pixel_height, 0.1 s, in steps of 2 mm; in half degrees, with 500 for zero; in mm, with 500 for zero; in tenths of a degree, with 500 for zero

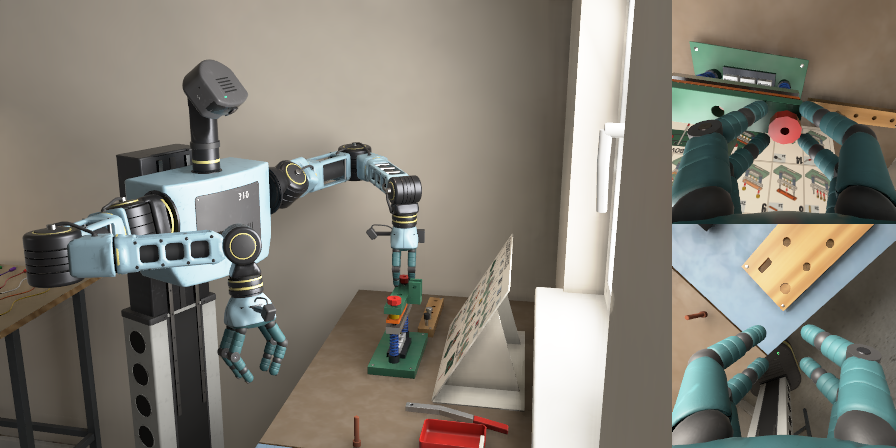R -150 590 1218, 9 98 -15, -84 -1 -54, 31, tips 19 -24 131, 19 24 131, -19 24 131, -19 -24 131. L 155 623 1776, 0 100 0, 11 0 99, 28, tips 18 22 131, 19 -23 131, -19 -22 131, -19 22 131. Base. Camera 1581, 0 26 96, 100 2 0

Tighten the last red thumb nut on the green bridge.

R255368496500500500501t500500500i500500500m500500500r500500500 L403277479500502500490t500495500i500505500m500506500r500495500 B500500500
